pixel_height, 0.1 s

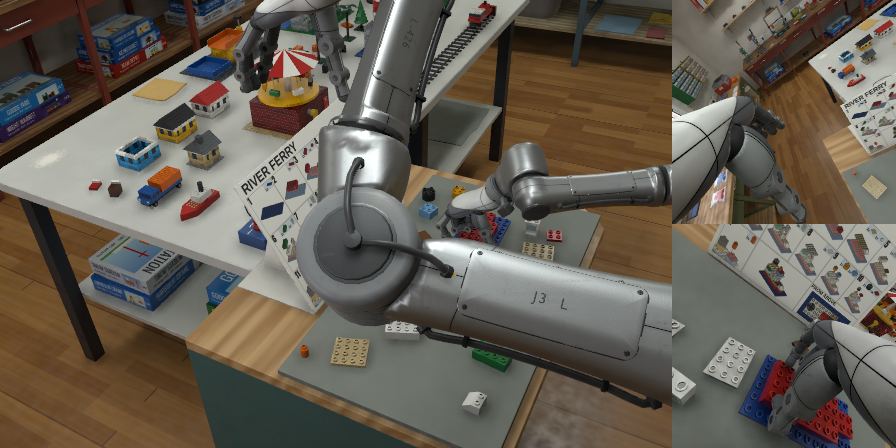R 214 909 1105, 4 100 -3, -86 5 51, 28, tips 15 21 122, 16 81 124, 7 49 68, -11 47 60. L -65 358 765, 0 100 0, 91 0 -42, 104, tips 9 10 133, 25 -112 135, 6 -113 135, -11 -113 131. Base. Camera 957, -4 60 80, 100 6 0

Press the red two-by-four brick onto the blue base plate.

R465245048500500500485t501512497i501488497m500500500r500500500 L300081599 B500500500
